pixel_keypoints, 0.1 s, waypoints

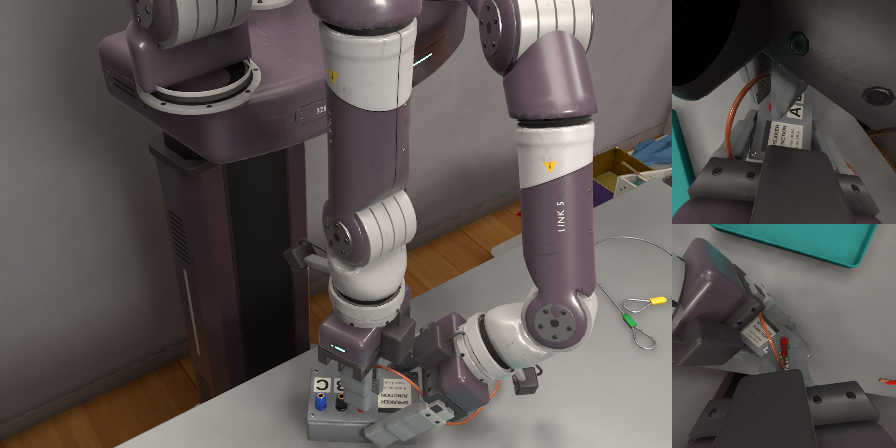R 29 170 788, 0 78 63, -54 53 -65, 16. L 50 195 831, -74 50 45, 5 -63 77, 74. Camera 1527, 0 -77 -64

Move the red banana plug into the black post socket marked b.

R531625499536728500519762500 L632702507543725502543817511
